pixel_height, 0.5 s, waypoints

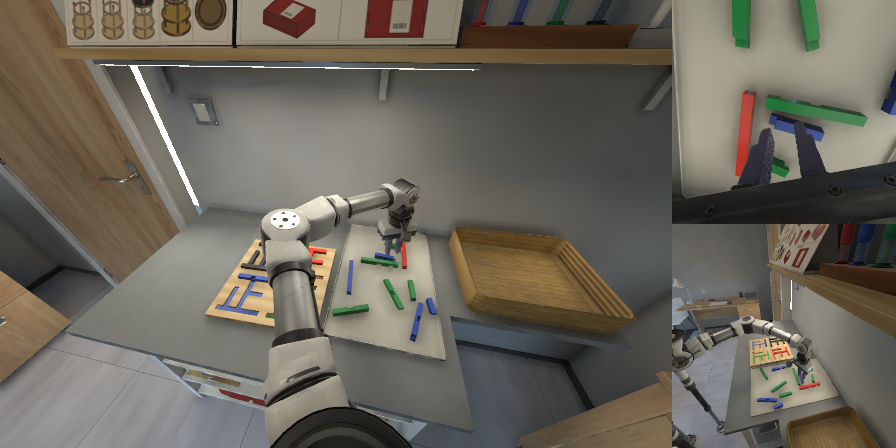R 191 539 545, 0 100 0, -97 0 -23, 24. Base. Head 3 38. Camera 599, 0 62 79, 100 0 0

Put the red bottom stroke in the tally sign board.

R405250052500547500500 B500500500
